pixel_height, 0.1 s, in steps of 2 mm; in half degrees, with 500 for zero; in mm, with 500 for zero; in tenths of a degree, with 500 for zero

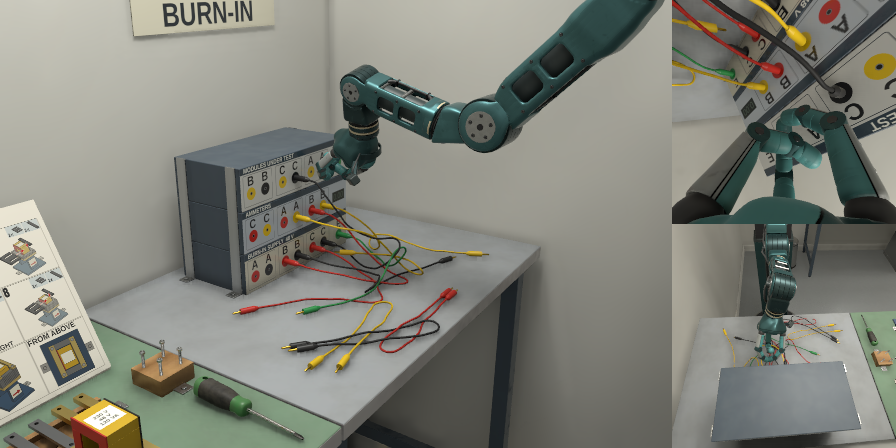R -18 387 1390, -49 68 54, -69 -68 23, 11, tips 0 30 106, 4 2 146, -6 4 146. Base. Camera 1441, 0 34 94, 100 1 0

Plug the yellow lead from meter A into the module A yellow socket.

R328175527500500500513t500500500i481489484m520489483 B500500500
